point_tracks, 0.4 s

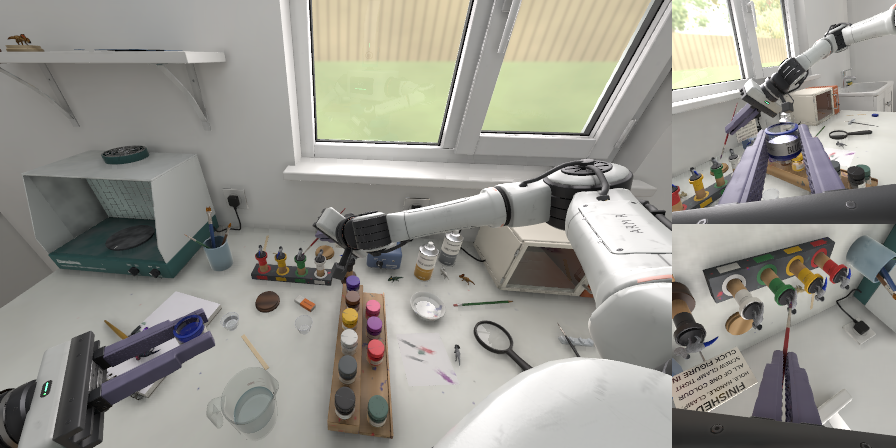R -38 30 676, -39 6 92, -76 -58 -29, 5. L -197 154 361, 82 -32 48, 57 46 -68, 36. Base. Head -35 34. Camera 581, 0 -83 -56
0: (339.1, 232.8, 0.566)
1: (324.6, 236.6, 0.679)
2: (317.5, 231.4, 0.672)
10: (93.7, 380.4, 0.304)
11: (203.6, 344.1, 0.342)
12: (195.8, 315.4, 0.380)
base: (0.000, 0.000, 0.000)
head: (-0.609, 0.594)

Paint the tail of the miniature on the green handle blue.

0: (333.8, 234.9, 0.578)
1: (319.7, 237.8, 0.691)
2: (314.0, 233.7, 0.685)
10: (93.3, 380.1, 0.304)
11: (200.7, 334.2, 0.354)
12: (197.9, 323.8, 0.368)
